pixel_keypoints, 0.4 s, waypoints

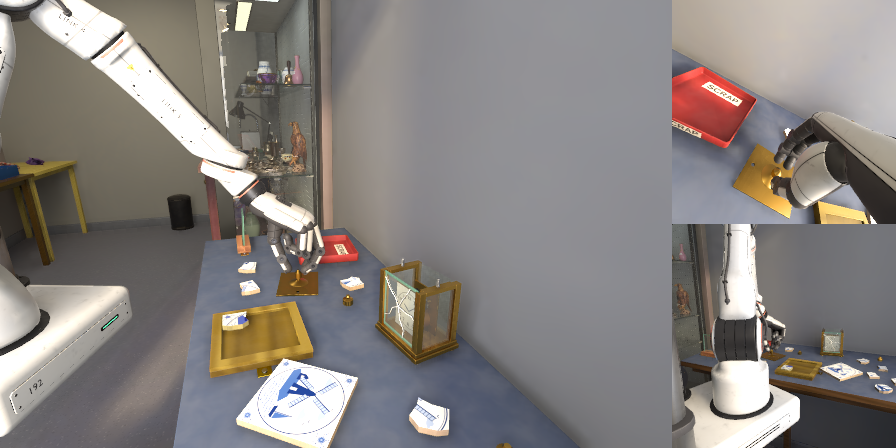R -97 100 853, 4 95 30, 100 -5 1, 21, tips 21 45 176, 34 88 178, 9 88 178, -14 58 87, -31 58 78. Base. Camera 398, -1 -96 -30

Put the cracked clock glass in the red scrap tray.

R459425441452503441473501447t500500500i500500500m500500500r500499506l501497506
